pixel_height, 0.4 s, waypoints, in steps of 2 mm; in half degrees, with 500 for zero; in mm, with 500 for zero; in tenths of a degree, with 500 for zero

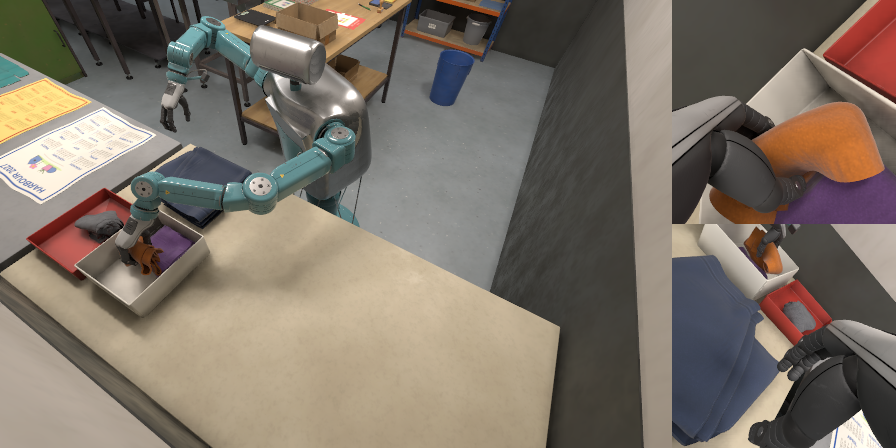R -513 713 987, -1 100 -3, -39 -3 -92, 60, tips 15 9 124, 21 85 125, 4 84 125. L -506 811 496, -1 100 0, 50 0 86, 20, tips 15 -33 123, 21 -67 125, 4 -68 125. Base. Camera 1684, 6 79 61, 100 -7 0

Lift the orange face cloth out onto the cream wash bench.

Rt500500500i500500500m500500500 L134224493500500500485t502485495i499511497m500506498
